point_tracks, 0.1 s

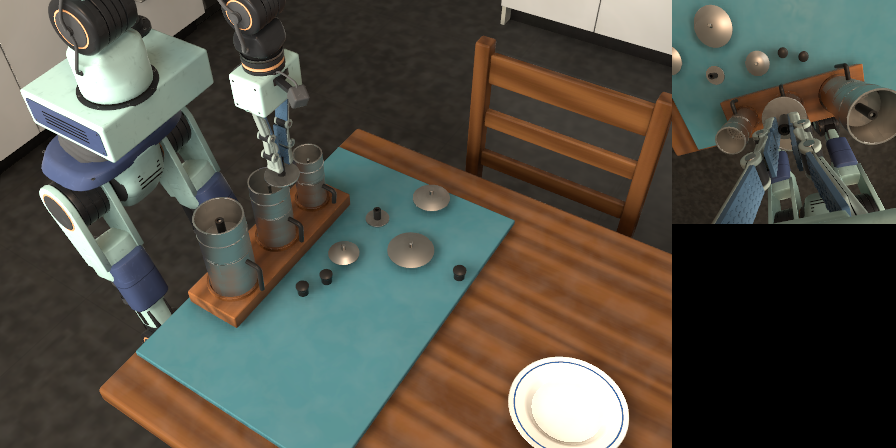R -92 -111 1241, 7 68 73, -58 63 -53, 13. Base. Camera 1090, -7 -67 -74
0: (268.5, 96.2, 1.153)
1: (284.7, 149.2, 1.249)
2: (272.1, 161.1, 1.232)
base: (0.000, 0.000, 0.000)

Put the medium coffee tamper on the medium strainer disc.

0: (262.7, 96.3, 1.162)
1: (277.5, 149.9, 1.257)
2: (267.5, 159.3, 1.243)
